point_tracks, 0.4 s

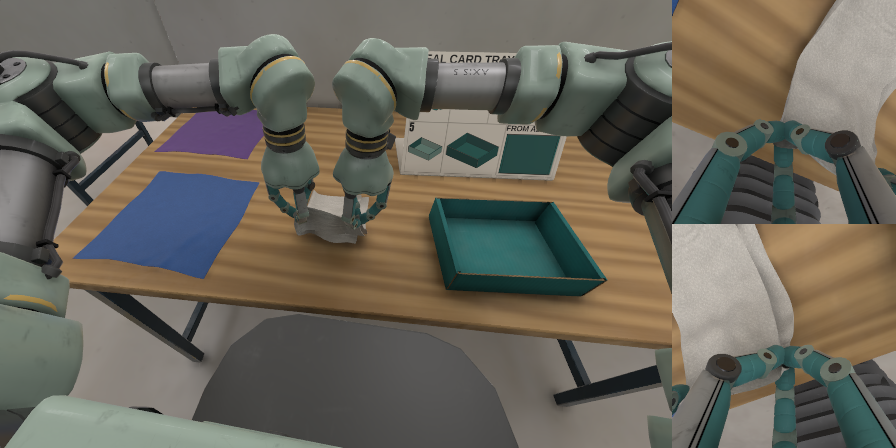R 44 -13 503, 0 66 75, 47 67 -58, 0, tips 0 -6 146, 3 3 147, -10 7 146. L -75 -24 512, 0 66 75, 59 -61 53, 1, tips 0 6 147, 4 -2 146, -11 -7 146. Base. Head 9 49. Camera 1280, 0 -66 -75
0: (363.0, 163.4, 0.412)
1: (355.3, 212.5, 0.509)
2: (360.8, 219.4, 0.497)
3: (0.000, -0.006, 0.146)
4: (0.003, 0.003, 0.147)
5: (-0.010, 0.007, 0.146)
10: (287.8, 158.0, 0.422)
11: (299.5, 207.5, 0.518)
12: (292.3, 213.7, 0.507)
13: (0.000, 0.006, 0.147)
14: (0.004, -0.002, 0.146)
15: (-0.011, -0.007, 0.146)
base: (0.000, 0.000, 0.000)
head: (0.149, 0.849)

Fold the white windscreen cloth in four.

0: (364.1, 155.8, 0.400)
1: (353.7, 204.7, 0.501)
2: (364.1, 217.5, 0.480)
3: (0.000, 0.011, 0.135)
4: (-0.021, -0.012, 0.127)
5: (0.012, -0.006, 0.130)
10: (286.4, 151.0, 0.411)
11: (301.4, 200.5, 0.511)
12: (288.3, 211.8, 0.491)
13: (0.000, -0.013, 0.134)
14: (-0.019, 0.012, 0.127)
15: (0.012, 0.007, 0.130)
head: (0.152, 0.850)
